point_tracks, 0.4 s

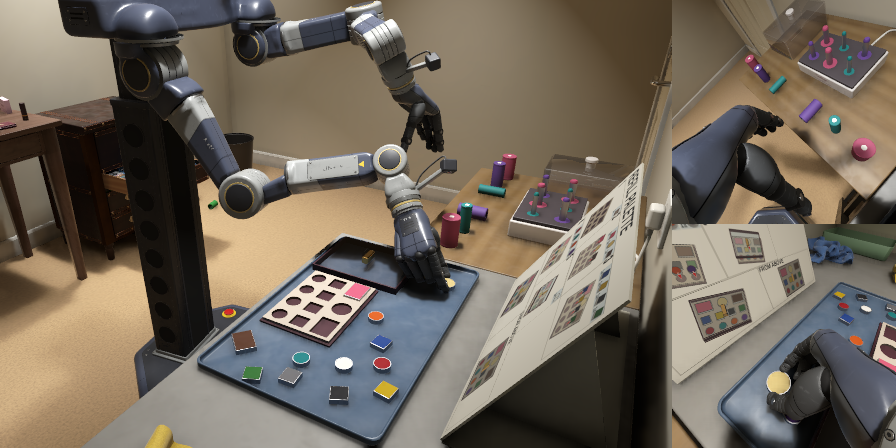R 198 101 948, 49 83 28, -20 42 -89, 18, tips 16 23 125, 15 69 126, 7 43 74, -10 40 66, -21 39 59. L 185 -165 1118, -2 97 23, -75 14 -65, 96, tips 15 12 123, 21 -106 124, 4 -106 125, -13 -107 122, -28 -104 102. Base. Camera 529, 1 -90 -44
0: (414.2, 224.3, 0.913)
1: (443.4, 273.3, 0.964)
2: (443.2, 283.9, 0.931)
3: (0.016, 0.023, 0.125)
4: (0.015, 0.069, 0.126)
5: (0.007, 0.043, 0.074)
6: (-0.010, 0.040, 0.066)
7: (-0.021, 0.039, 0.059)
10: (423.8, 89.3, 1.091)
11: (402.7, 147.8, 1.080)
12: (437.3, 145.6, 1.156)
13: (0.015, 0.012, 0.123)
14: (0.021, -0.106, 0.124)
15: (0.004, -0.106, 0.125)
16: (-0.013, -0.107, 0.122)
17: (-0.028, -0.104, 0.102)
base: (0.000, 0.000, 0.000)

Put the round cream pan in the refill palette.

0: (400.8, 219.1, 0.894)
1: (431.3, 270.5, 0.940)
2: (431.5, 277.1, 0.920)
3: (0.015, 0.028, 0.123)
4: (0.015, 0.065, 0.125)
5: (0.007, 0.043, 0.070)
6: (-0.010, 0.040, 0.062)
7: (-0.021, 0.039, 0.056)
10: (423.9, 89.3, 1.091)
11: (402.9, 147.9, 1.080)
12: (437.4, 145.7, 1.155)
